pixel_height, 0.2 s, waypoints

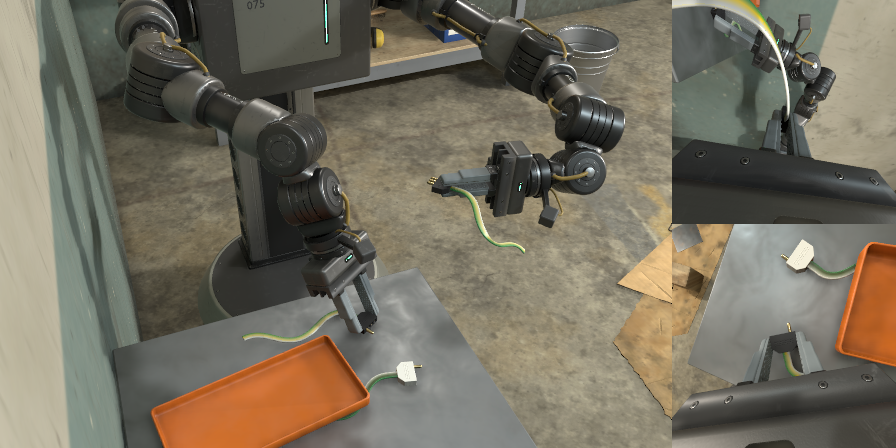R 21 792 742, 34 91 -25, -60 0 -80, 34. L 158 654 884, -98 -2 -17, 2 -100 3, 9. Camera 809, -1 64 77, 100 2 0

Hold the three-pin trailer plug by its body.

R362315016500500500467 L447184155500500500491
